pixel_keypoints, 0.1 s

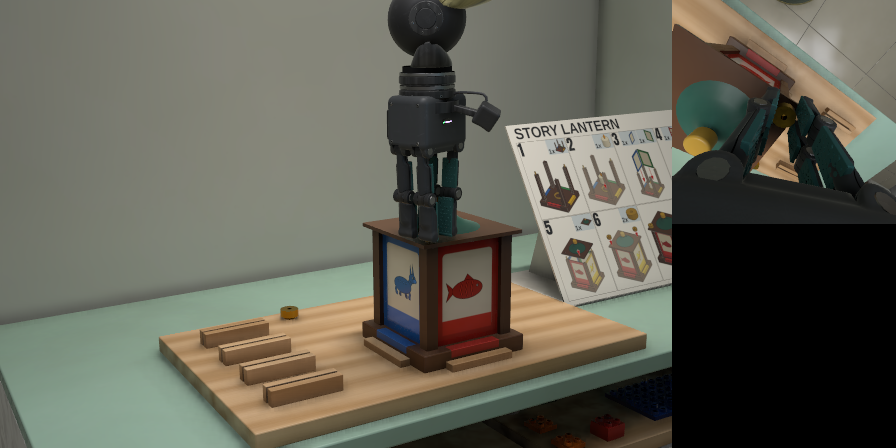R 107 -3 1016, 3 97 22, -70 18 -69, 22. Camera 430, -3 -97 -22

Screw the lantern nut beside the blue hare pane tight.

R590344500603495492577499510
